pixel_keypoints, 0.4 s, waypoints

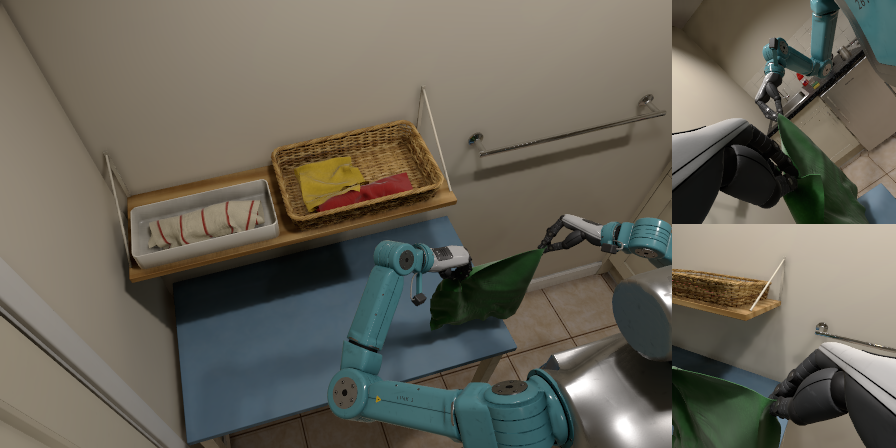R 500 56 1206, -54 58 61, -27 -81 52, 0, tips 15 44 124, 22 50 126, 5 47 125. L 285 119 1178, 35 47 81, -86 50 8, 0, tips 15 -45 122, 22 -54 125, 3 -51 123. Base. Camera 1386, -3 -61 -79

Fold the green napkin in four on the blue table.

R749490500709539500705528500t506536479i496473486m500489493 L612542500t505470483i497522488m501507496 B500500500
